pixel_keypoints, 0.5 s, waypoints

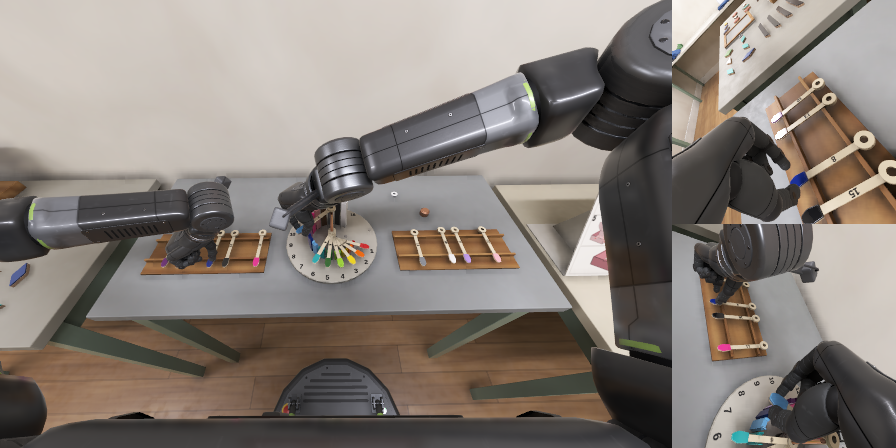R -78 8 492, 0 64 77, -74 -52 43, 3, tips 15 33 124, 16 59 125, 6 44 67, -9 40 59, -20 37 55. L -331 84 564, 0 64 77, 100 -2 2, 9, tips 15 -30 124, 15 -64 126, 7 -44 74, -9 -40 66, -22 -39 60. Base. Head 0 49. Camera 1389, 0 -63 -77

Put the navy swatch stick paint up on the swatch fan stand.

R457447517468510517462505511t502511497i502490496m500500500r500500500l501500500 L343504500373548500365548500t500500500i500500500m500500500r500500499l500499500 B500501500 E500499
